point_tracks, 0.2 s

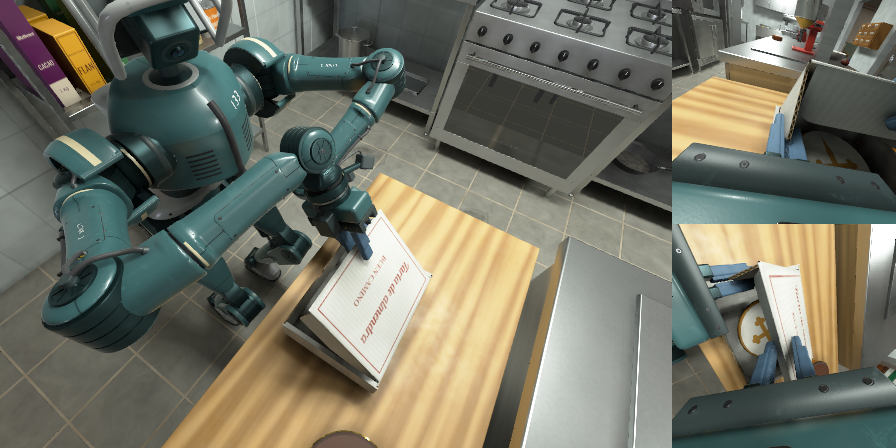R 41 47 548, 39 73 57, 75 10 -65, 23. L 102 32 645, 82 57 -10, -53 68 -51, 2. Base. Camera 1458, 5 -57 -82
0: (331.4, 197.4, 0.480)
1: (348.5, 247.5, 0.562)
2: (367.6, 251.3, 0.534)
10: (336.7, 206.0, 0.657)
11: (381.0, 241.8, 0.639)
12: (385.8, 234.4, 0.651)
base: (0.000, 0.000, 0.000)

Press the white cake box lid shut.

0: (332.5, 200.2, 0.481)
1: (349.6, 249.8, 0.563)
2: (368.3, 253.7, 0.536)
10: (336.7, 206.0, 0.657)
11: (380.9, 241.9, 0.639)
12: (385.9, 234.2, 0.651)
